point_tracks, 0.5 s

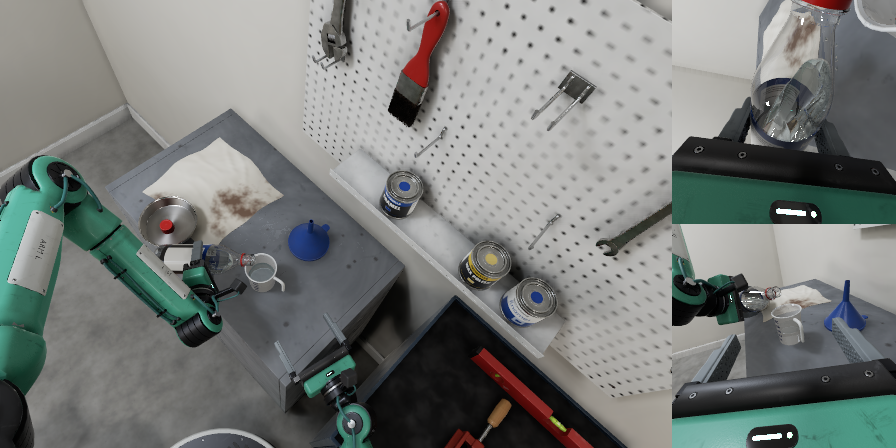R -70 236 934, -53 -73 42, 84 -43 32, 110. L -321 80 1045, -19 -62 76, 14 75 64, 66. Camera 1090, 11 -46 -88
0: (332.2, 381.0, 0.883)
1: (276.2, 347.5, 0.913)
2: (328.3, 316.9, 0.955)
10: (200.4, 292.5, 0.954)
11: (208.4, 268.0, 1.073)
12: (196.4, 243.1, 1.018)

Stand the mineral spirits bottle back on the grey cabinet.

0: (332.4, 381.1, 0.883)
1: (276.3, 347.6, 0.913)
2: (328.4, 316.9, 0.955)
10: (195.4, 289.8, 0.936)
11: (208.9, 265.5, 1.056)
12: (193.3, 241.4, 1.006)
